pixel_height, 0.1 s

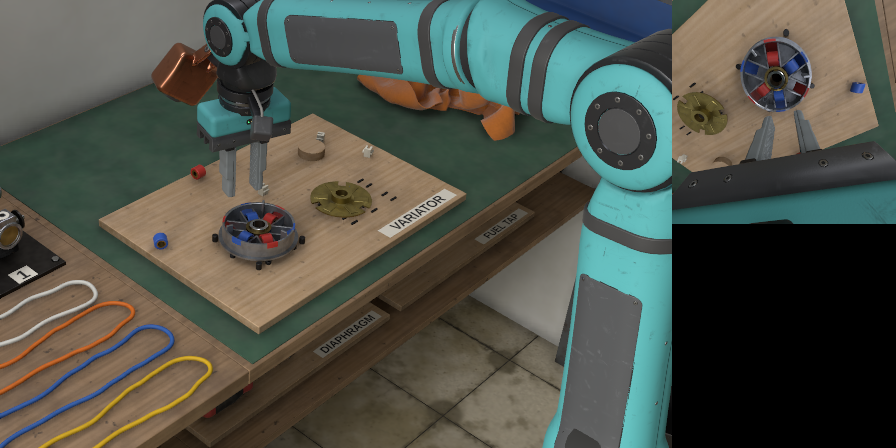R -63 819 1222, 0 100 0, -86 0 -51, 29. Camera 893, 4 58 81, 100 -7 0

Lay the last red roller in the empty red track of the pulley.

R217158070500475500500
